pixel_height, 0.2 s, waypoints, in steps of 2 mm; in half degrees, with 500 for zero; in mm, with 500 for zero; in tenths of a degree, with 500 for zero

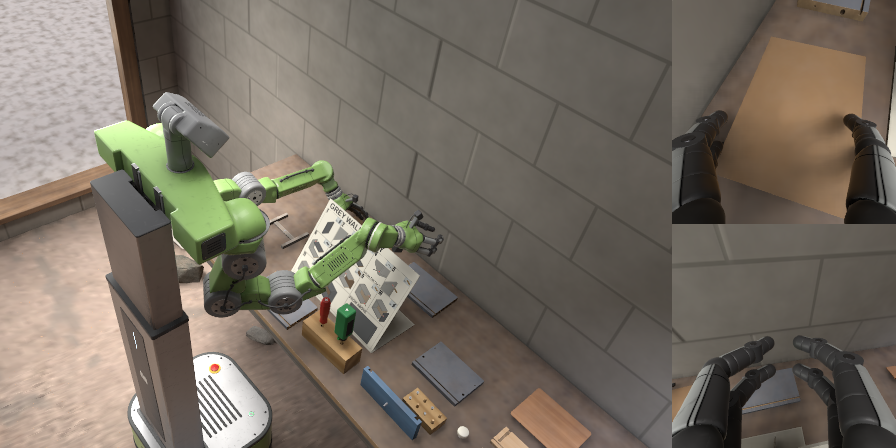R 385 1194 1268, 78 43 47, 51 0 -86, 20, tips 18 -18 146, 18 18 147, -18 18 146, -18 -18 147. L 200 1521 1638, 54 78 -30, -51 2 -86, 126, tips 18 74 146, 18 -71 146, -18 -80 142, -18 90 136. Base. Camera 2340, 6 67 74, 100 -8 0

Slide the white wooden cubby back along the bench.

R431237573500500500499t500499501i500500500m500501500r500500500 L348227406498500502500t500506498i500491497m500500501r500490507 B500500500
